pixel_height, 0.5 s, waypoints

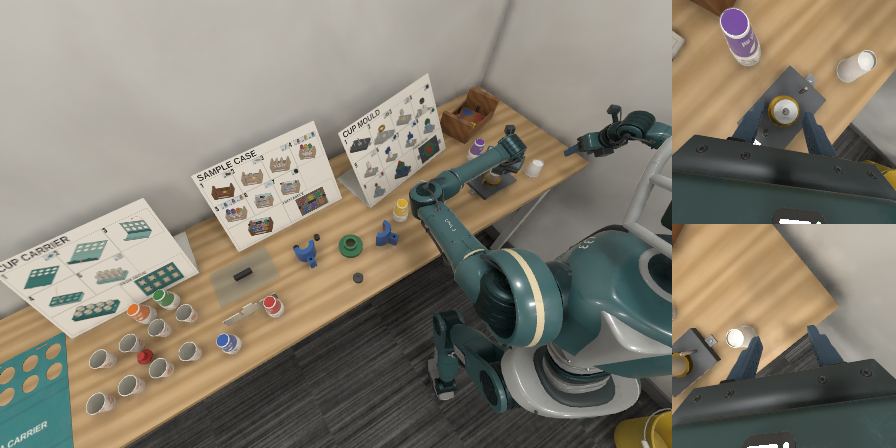R 757 822 740, -1 90 43, 100 -1 4, 63. L 488 847 711, 23 88 41, 87 0 -50, 54. Base. Camera 936, -7 85 52, 100 8 0

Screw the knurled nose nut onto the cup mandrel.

R578151114 L461185133483466505500 B500500500
